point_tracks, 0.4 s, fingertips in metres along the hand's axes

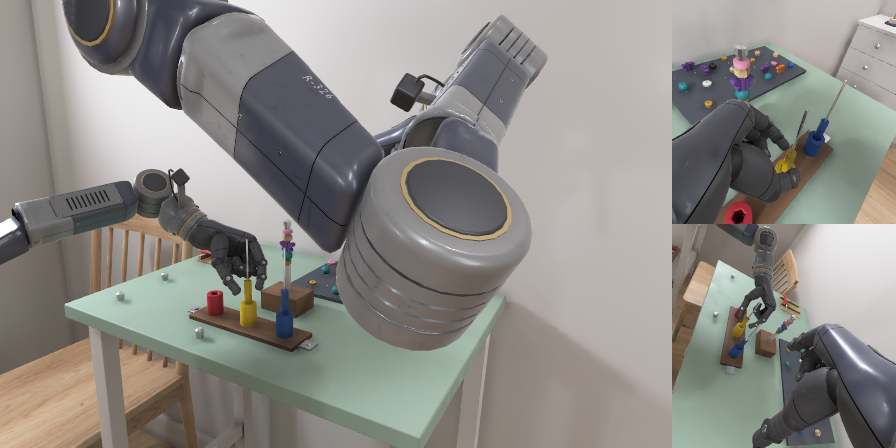R 58 -17 644, -13 92 38, -63 -37 68, 72, tips 15 -12 123, 15 106 124, 6 44 74, -10 40 67, -21 39 59. L -150 103 822, 34 85 -40, -86 11 -49, 14, tips 15 -28 124, 15 -67 125, 7 -45 67, -10 -42 58, -22 -41 54. Base. Camera 391, 2 -97 -26
0: (394.9, 119.6, 0.598)
1: (404.1, 223.5, 0.612)
2: (355.7, 198.6, 0.675)
3 thumb: (0.015, -0.012, 0.123)
4 index: (0.015, 0.106, 0.124)
5 middle: (0.006, 0.044, 0.074)
6 ring: (-0.010, 0.040, 0.067)
7 little: (-0.021, 0.039, 0.059)
10: (228.0, 223.3, 0.870)
11: (236.3, 285.9, 0.814)
12: (255.3, 282.4, 0.830)
13 thumb: (0.015, -0.028, 0.124)
14 index: (0.015, -0.067, 0.125)
15 middle: (0.007, -0.045, 0.067)
16 ring: (-0.010, -0.042, 0.058)
17 little: (-0.022, -0.041, 0.054)
base: (0.000, 0.000, 0.000)

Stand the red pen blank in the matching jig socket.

0: (394.7, 119.5, 0.598)
1: (403.9, 223.4, 0.612)
2: (355.6, 198.5, 0.675)
5 middle: (0.006, 0.043, 0.075)
7 little: (-0.021, 0.039, 0.060)
10: (226.0, 216.7, 0.878)
11: (233.9, 278.3, 0.821)
12: (253.0, 275.1, 0.838)
13 thumb: (0.014, -0.026, 0.124)
15 middle: (0.006, -0.043, 0.073)
16 ring: (-0.010, -0.039, 0.064)
17 little: (-0.021, -0.039, 0.059)
